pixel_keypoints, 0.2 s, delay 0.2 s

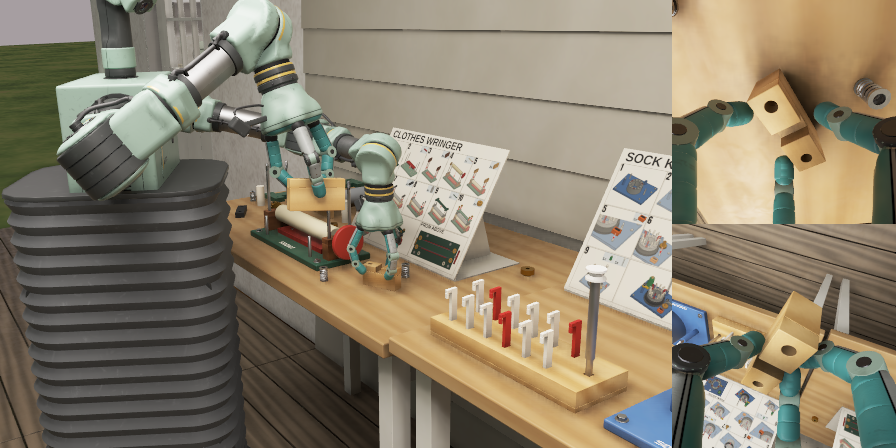R -30 -53 1058, 33 94 12, -20 -5 98, 21, tips 0 -26 147, 9 12 142, -9 12 142. L 92 92 1535, 3 96 29, 59 -25 77, 56, tips 0 36 146, 31 -18 146, -31 -18 147. Base. Camera 566, -3 -96 -28

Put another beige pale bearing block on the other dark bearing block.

R450326500480444507477444493t500509497i500496499m501496499 L542488502553561504533578501t500500500i500500500m500500500 B500500500
